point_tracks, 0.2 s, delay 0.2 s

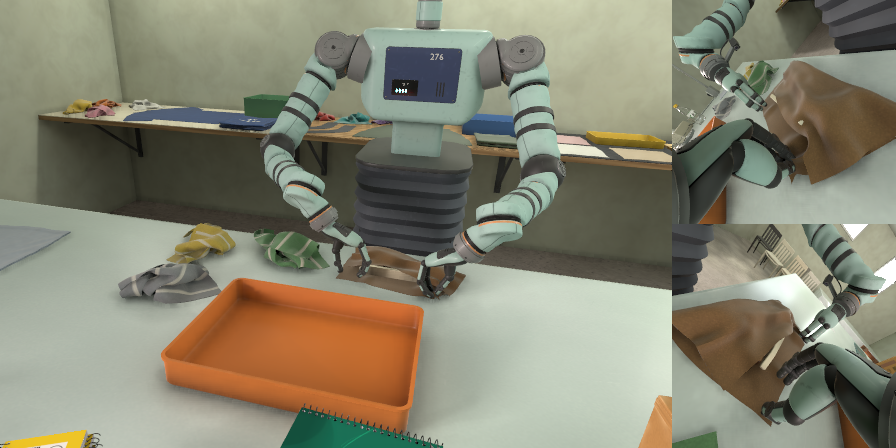R 32 101 972, 3 94 35, 93 10 -35, 34, tips 13 16 105, 18 63 105, 3 63 105. L 205 140 908, -3 93 38, 93 16 -32, 0, tips 12 -38 102, 17 -46 105, 2 -45 104. Base. Camera 470, 3 -93 -37
0: (348.5, 217.5, 0.929)
1: (338.1, 266.7, 0.981)
2: (361.1, 270.1, 0.962)
3: (0.013, 0.016, 0.105)
4: (0.018, 0.063, 0.105)
5: (0.003, 0.063, 0.105)
10: (441.2, 237.9, 0.863)
11: (439.0, 291.8, 0.905)
12: (429.3, 289.7, 0.911)
13: (0.012, -0.038, 0.102)
14: (0.017, -0.046, 0.105)
15: (0.002, -0.045, 0.104)
base: (0.000, 0.000, 0.000)

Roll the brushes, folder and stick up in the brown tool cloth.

0: (349.3, 219.0, 0.929)
1: (338.7, 268.3, 0.980)
2: (361.8, 271.7, 0.961)
3: (0.013, 0.017, 0.105)
5: (0.004, 0.063, 0.105)
10: (441.0, 239.4, 0.864)
11: (438.9, 293.1, 0.906)
12: (429.2, 291.1, 0.912)
13: (0.017, -0.062, 0.088)
14: (0.016, -0.026, 0.095)
15: (0.004, -0.037, 0.100)
base: (0.000, 0.000, 0.001)
